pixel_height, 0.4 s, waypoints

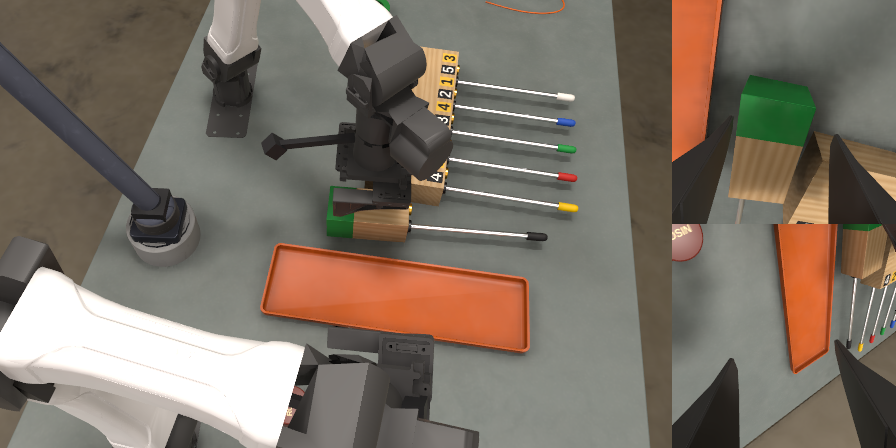R 19 618 191, 27 79 55, 3 -57 82, 75. L 11 702 486, -1 100 3, 7 -3 100, 75. Camera 781, 1 85 52, 100 -1 0

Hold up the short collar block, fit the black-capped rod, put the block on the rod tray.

L339212021496501498500
